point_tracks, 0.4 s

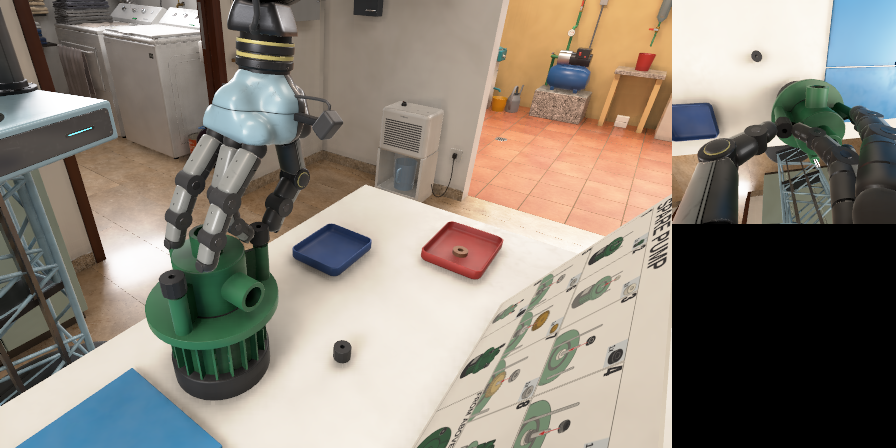R -95 -5 513, -11 90 42, -64 26 -72, 19, tips 0 -21 175, 30 94 176, 0 20 178, -30 94 176. Base. Camera 467, 3 -86 -51
0: (261.7, 121.4, 0.462)
1: (269.8, 215.4, 0.527)
2: (245.6, 223.4, 0.499)
3: (0.000, -0.021, 0.175)
4: (0.030, 0.094, 0.176)
5: (0.000, 0.020, 0.178)
6: (-0.030, 0.094, 0.176)
base: (0.000, 0.000, 0.000)

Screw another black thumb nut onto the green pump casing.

0: (263.2, 121.8, 0.451)
1: (267.5, 218.6, 0.512)
2: (248.2, 217.1, 0.509)
3: (0.000, -0.011, 0.171)
4: (0.030, 0.095, 0.176)
5: (0.000, 0.002, 0.171)
